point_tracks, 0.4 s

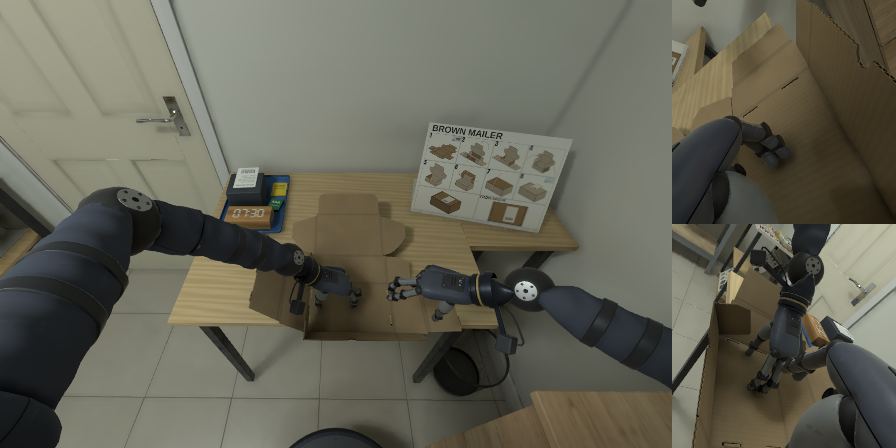R 172 178 620, -28 55 78, -88 -47 2, 94, tips 15 -8 124, 23 101 126, 7 102 125, -10 40 66, -22 39 60. L 1 213 756, 0 67 74, -100 6 -5, 70, tips 16 -3 125, 23 -88 125, 6 -88 125, -10 -40 66, -21 -39 60. Base. Head 0 48. Camera 719, 0 -67 -74
0: (445.2, 283.1, 0.525)
1: (436.4, 316.7, 0.618)
2: (390.3, 291.9, 0.621)
3: (0.015, -0.008, 0.124)
4: (0.023, 0.101, 0.126)
5: (0.007, 0.102, 0.125)
6: (-0.010, 0.040, 0.066)
7: (-0.022, 0.039, 0.060)
10: (335.4, 279.2, 0.667)
11: (318.7, 303.8, 0.754)
12: (352.3, 301.3, 0.758)
13: (0.016, -0.003, 0.125)
14: (0.023, -0.088, 0.125)
15: (0.006, -0.088, 0.125)
16: (-0.010, -0.040, 0.066)
17: (-0.021, -0.039, 0.060)
base: (0.000, 0.000, 0.000)
head: (-0.002, 0.836)

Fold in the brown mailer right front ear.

0: (428.9, 322.6, 0.529)
1: (425.8, 352.4, 0.618)
2: (379.8, 325.3, 0.630)
4: (0.024, 0.102, 0.126)
6: (-0.010, 0.040, 0.067)
7: (-0.021, 0.039, 0.060)
10: (334.6, 282.9, 0.681)
11: (318.1, 306.9, 0.767)
12: (351.0, 304.4, 0.772)
13: (0.014, -0.010, 0.125)
14: (0.023, -0.093, 0.125)
15: (0.005, -0.096, 0.127)
head: (-0.004, 0.838)
